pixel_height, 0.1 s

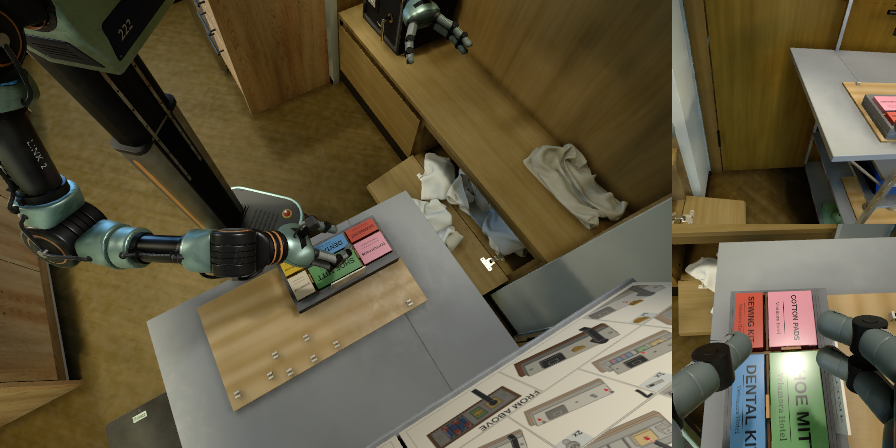R -20 652 249, 69 65 32, 46 -5 -89, 38, tips 0 -28 146, 12 27 147, -12 27 147. L 225 573 703, 31 20 -93, -94 -6 -33, 126, tips 0 75 145, 12 -74 147, -12 -74 147. Base. Camera 830, -3 91 40, 100 4 0

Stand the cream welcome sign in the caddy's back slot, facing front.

R329216208500494500499t500500500i500500500m500500500 L437050257 B500500500
